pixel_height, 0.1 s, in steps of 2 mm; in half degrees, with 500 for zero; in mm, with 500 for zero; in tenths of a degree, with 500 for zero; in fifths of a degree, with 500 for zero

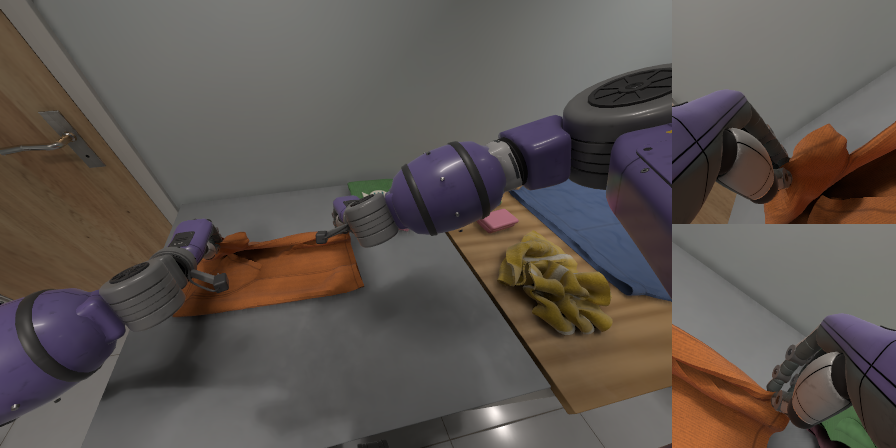R 15 429 383, -4 98 19, -19 -19 96, 0, tips 16 45 121, 25 55 125, 4 54 124, -13 50 122. L -270 408 312, -9 90 43, 17 44 -88, 0, tips 11 -45 122, 17 -57 125, 3 -56 125, -13 -49 121. Base. Head -11 47. Camera 1282, 0 73 68, 100 0 0

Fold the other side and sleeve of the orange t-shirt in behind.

R341228426t502522488i495484492m501492496r500501500 L217247437t508476488i503520492m502509496r500500500 B500500500 E501500
